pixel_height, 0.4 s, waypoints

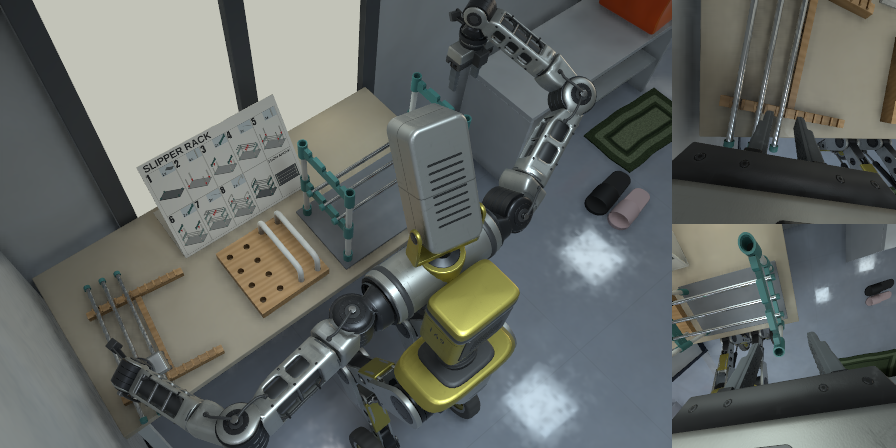R 319 1164 1159, 0 100 0, 79 0 61, 64. L -431 1470 512, -5 93 37, 85 -15 50, 30. Base. Camera 1573, 0 85 53, 100 0 0

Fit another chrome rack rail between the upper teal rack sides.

R463078409 L143335057500500500500
